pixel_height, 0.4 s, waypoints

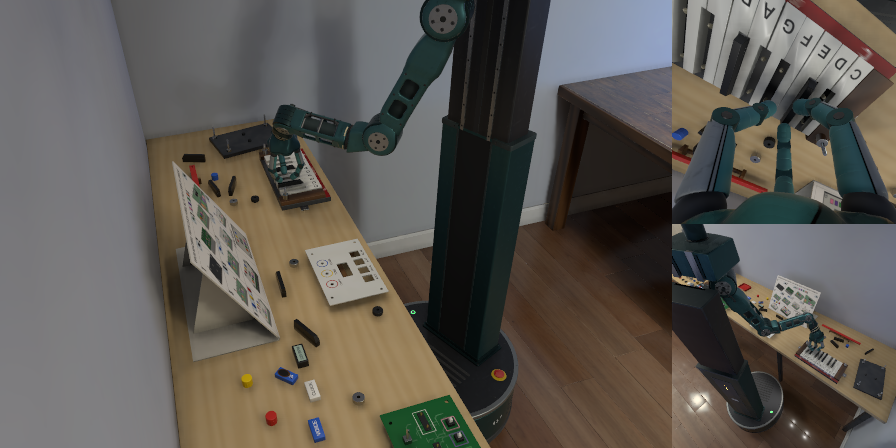R -182 888 1529, -3 99 11, 30 12 -95, 27, tips 0 -19 153, 18 11 154, -21 12 155. Base. Camera 954, -2 58 82, 100 3 0

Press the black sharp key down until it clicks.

R288172066499500499497i499500499m504498497 B500500499
